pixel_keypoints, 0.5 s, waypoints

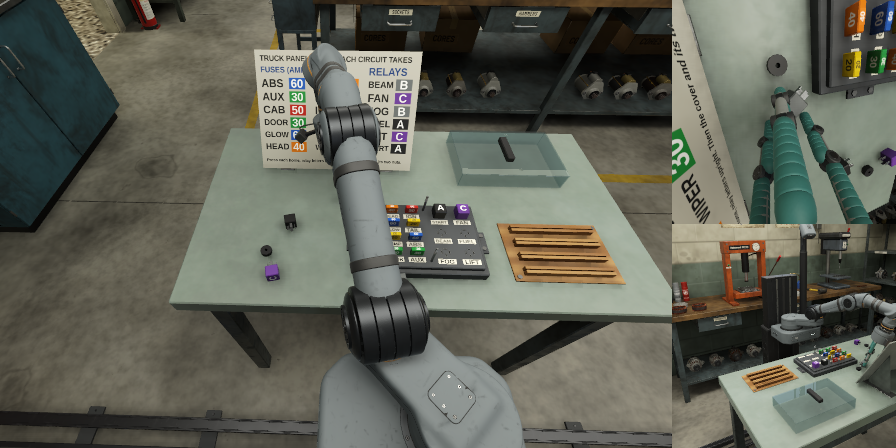R 33 -98 843, 19 76 62, 57 43 -70, 46. Base. Head 2 54. Camera 646, 0 -59 -81

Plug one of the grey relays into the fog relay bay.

R503384500506440494517450508 B500500500 E499500
